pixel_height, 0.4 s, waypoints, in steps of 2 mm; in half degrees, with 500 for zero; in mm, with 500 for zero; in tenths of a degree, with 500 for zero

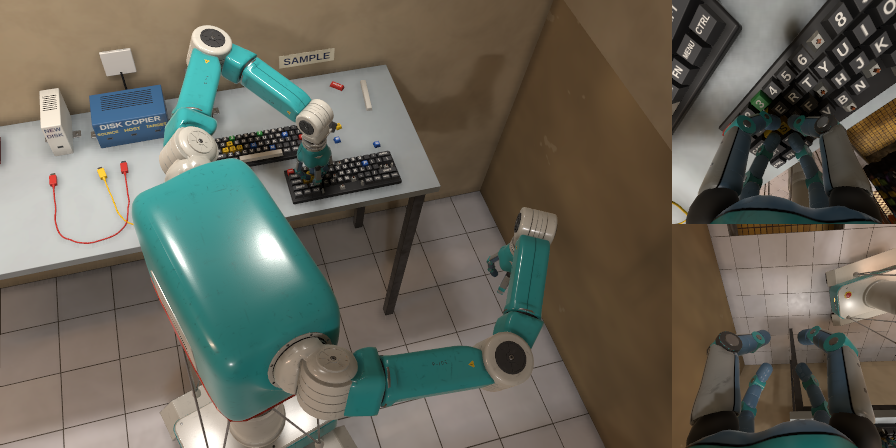R 443 1260 701, 1 100 0, -85 1 53, 44, tips 0 -29 123, 29 0 124, 0 29 123, -29 0 123. L 3 1335 1038, 1 100 -1, 97 -1 26, 16, tips 0 15 123, 14 0 122, 0 -15 122, -16 0 122. Base. Camera 2194, 4 83 55, 100 -5 0

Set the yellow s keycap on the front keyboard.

R506278467500500500501t500500500i500500500m500500500r500500500 L313173432500500500490t500493501i495500501m500505501r506500501 B500500500
